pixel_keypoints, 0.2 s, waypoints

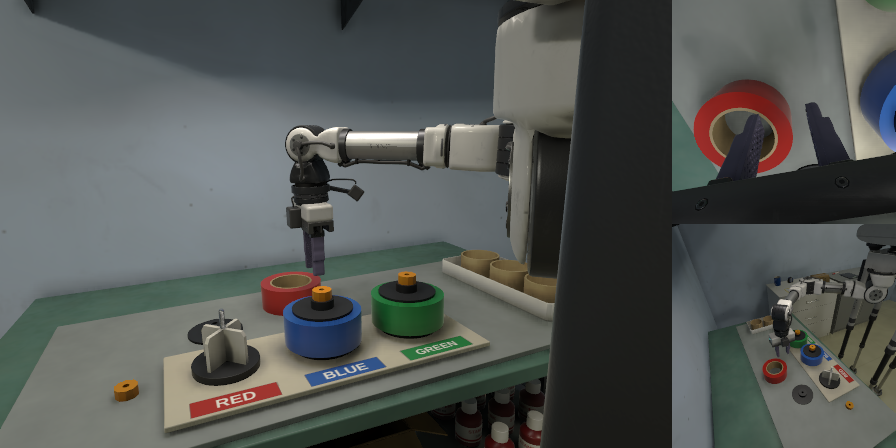R -40 77 795, 4 98 21, 33 19 -93, 40. Base. Camera 1140, -4 -98 -21

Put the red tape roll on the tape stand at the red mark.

R458468500457555500465568501 B500500500
